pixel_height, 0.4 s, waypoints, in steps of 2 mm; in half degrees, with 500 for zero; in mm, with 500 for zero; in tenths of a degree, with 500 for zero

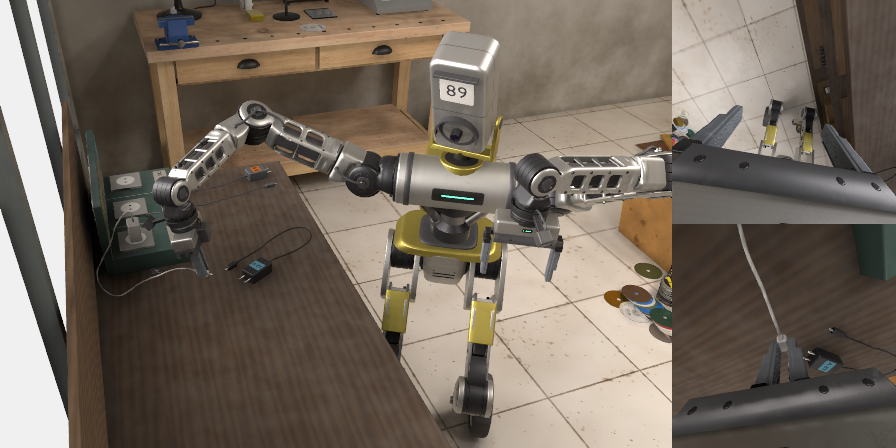R -287 903 1160, 22 98 1, -3 -1 100, 12. L 360 749 973, 0 100 0, -98 0 18, 110. Base. Camera 1760, 1 56 83, 100 -2 0

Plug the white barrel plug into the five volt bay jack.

R192235450501512551489 L515269505500500500500
